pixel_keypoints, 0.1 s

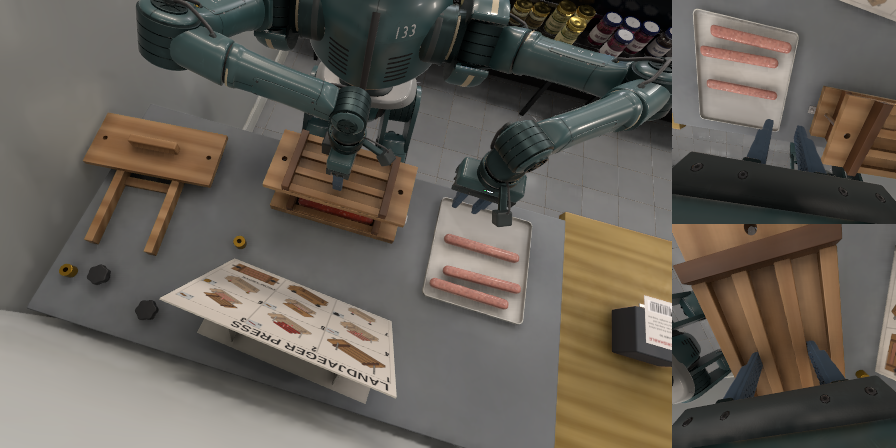R 14 -116 776, -5 35 93, -28 89 -35, 62. L 266 -40 708, -5 36 93, -95 -31 7, 30. Base. Camera 835, 6 -36 -93

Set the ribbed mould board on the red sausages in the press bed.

R509377505509403502501443506 L656427500
